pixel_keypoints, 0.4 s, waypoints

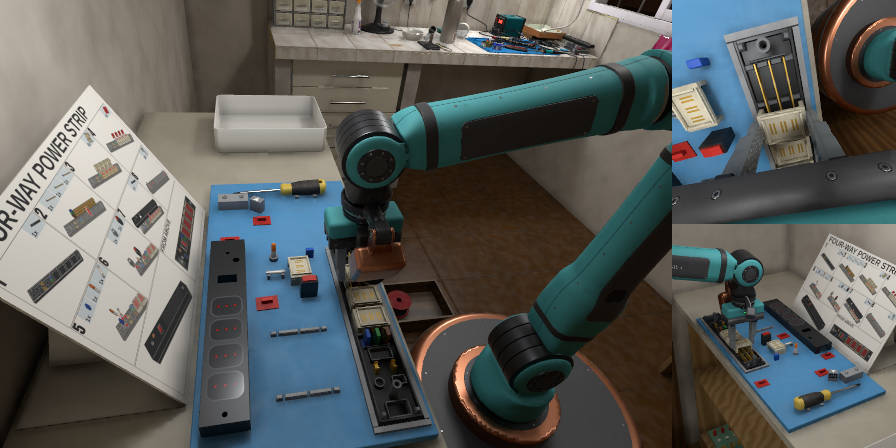R 38 76 665, -3 78 62, 98 -10 17, 50. Camera 514, 9 -79 -61

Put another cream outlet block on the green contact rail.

R529486507505573506538568505
